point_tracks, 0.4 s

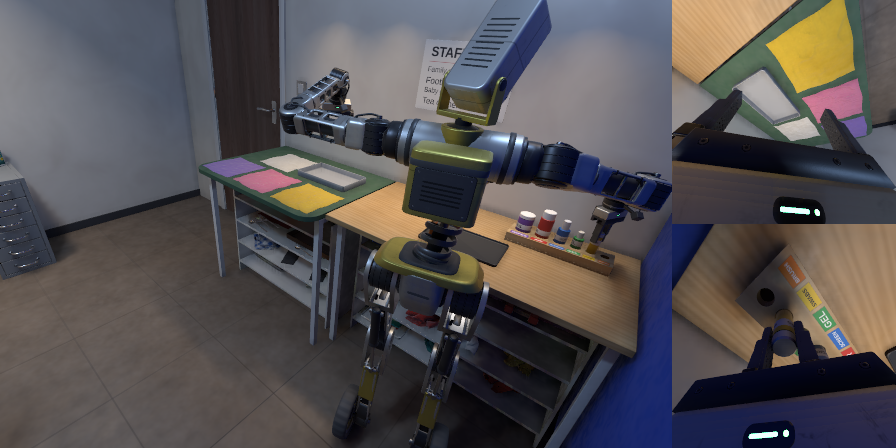R 939 53 1213, -7 88 47, -92 12 -37, 28. L -7 -393 1394, -9 69 72, -99 -2 -10, 110. Base. Camera 1451, 6 -88 -47
0: (611.8, 207.4, 1.158)
1: (600.9, 236.7, 1.222)
2: (592.4, 238.6, 1.204)
10: (336.0, 100.0, 1.308)
11: (317.6, 127.0, 1.387)
12: (349.0, 128.5, 1.400)
base: (0.000, 0.000, 0.000)

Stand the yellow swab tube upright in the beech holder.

0: (610.5, 209.9, 1.162)
1: (599.5, 239.0, 1.226)
2: (591.7, 240.8, 1.210)
